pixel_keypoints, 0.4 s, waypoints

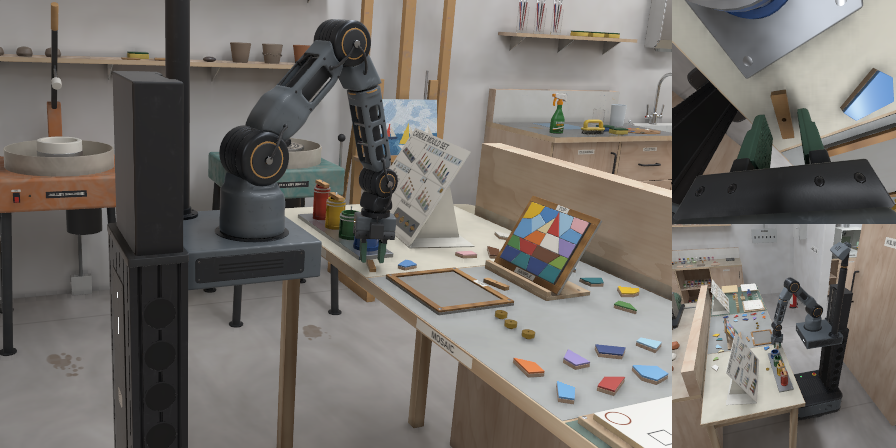R 88 78 1791, -7 96 26, 99 4 10, 32. Base. Camera 1426, 5 -96 -27

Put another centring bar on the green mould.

R539484503530555504538556502 B500500500
